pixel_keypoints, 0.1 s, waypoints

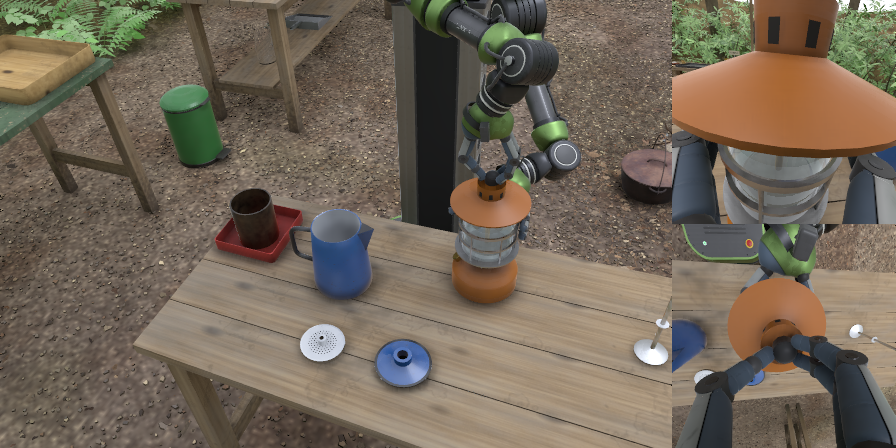R 297 -96 1111, 23 75 62, 93 2 -37, 17, tips 0 -18 144, 12 16 146, -12 16 146. L 312 -10 1193, -52 67 -53, -84 -29 46, 126, tips 0 75 145, 12 -74 146, -12 -74 147. Base. Camera 1002, -11 -74 -66

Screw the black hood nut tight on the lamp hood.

R654339508651419504655428500t500523489i500481492m500481492 L672436499618477499683507501t500499500i500500500m500500499 B500500500
